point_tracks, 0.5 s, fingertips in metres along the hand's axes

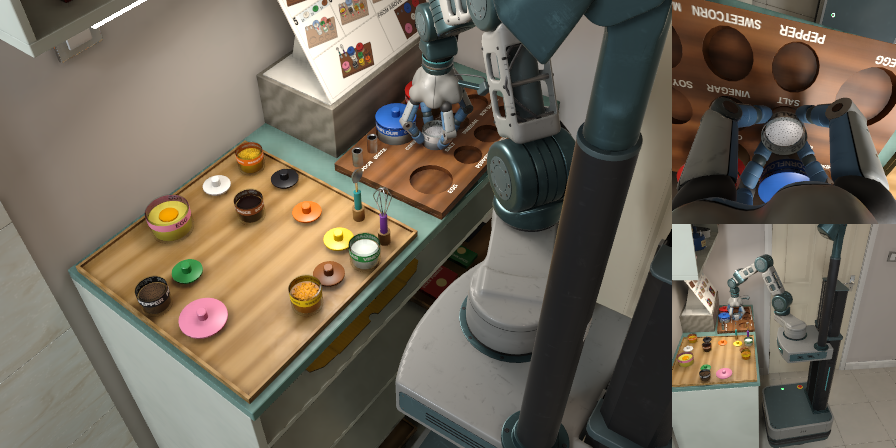R 207 -190 1523, 8 70 71, -95 26 -16, 49, tips 0 -34 156, 34 0 156, 0 34 156, -34 0 156. Base. Camera 1838, -7 -69 -72
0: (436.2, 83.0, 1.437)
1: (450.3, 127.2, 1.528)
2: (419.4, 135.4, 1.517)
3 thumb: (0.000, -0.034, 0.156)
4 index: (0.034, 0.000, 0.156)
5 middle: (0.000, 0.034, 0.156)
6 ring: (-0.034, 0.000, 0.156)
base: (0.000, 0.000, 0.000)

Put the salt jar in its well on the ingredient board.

0: (436.5, 77.0, 1.427)
1: (453.0, 121.2, 1.519)
2: (417.1, 130.6, 1.506)
3 thumb: (0.000, -0.040, 0.156)
4 index: (0.040, 0.000, 0.156)
5 middle: (0.000, 0.040, 0.157)
6 ring: (-0.040, 0.000, 0.156)
